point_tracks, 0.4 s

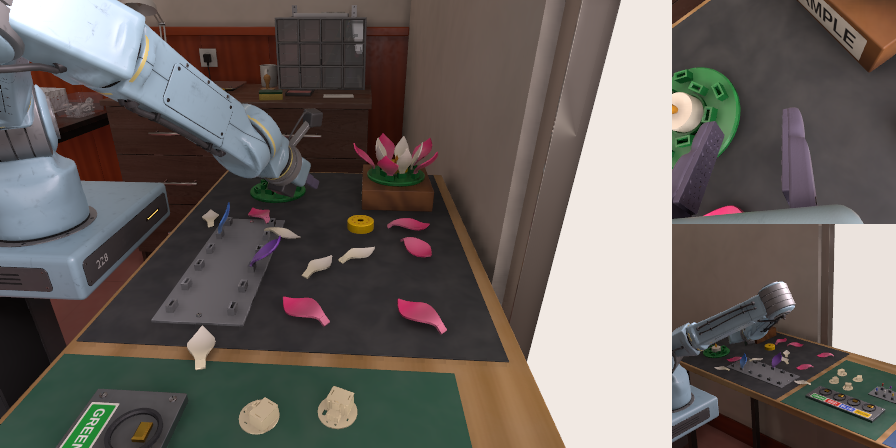R -46 -75 762, 41 21 89, 86 23 -46, 47. Camera 324, 0 -90 -44
0: (272.9, 158.4, 0.656)
1: (294.1, 177.8, 0.777)
2: (325.1, 184.8, 0.747)

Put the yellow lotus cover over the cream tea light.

0: (284.2, 167.3, 0.621)
1: (320.3, 188.1, 0.734)
2: (348.9, 200.3, 0.687)
